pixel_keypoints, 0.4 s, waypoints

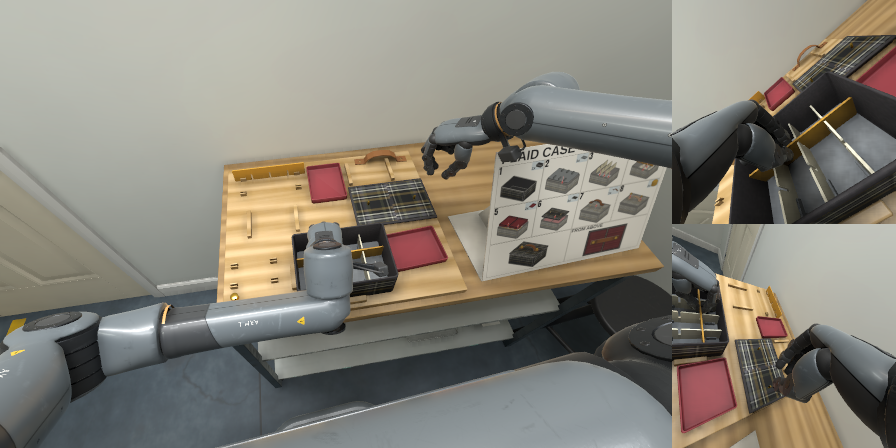R 215 -112 657, 0 57 82, -81 -48 33, 13, tips 16 33 123, 25 62 125, 6 62 124, -13 40 66. L -12 68 702, -3 48 87, 12 87 -48, 0, tips 16 -41 123, 24 -55 124, 6 -54 124, -14 -43 57. Base. Head -13 55. Camera 684, 0 -57 -82

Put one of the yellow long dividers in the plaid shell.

R621346500608422502596414498t500501500i500500500m500500500r500500500 L494509508494552507493540507t504473487i499513494m500514492r500500500 B500500500 E500500
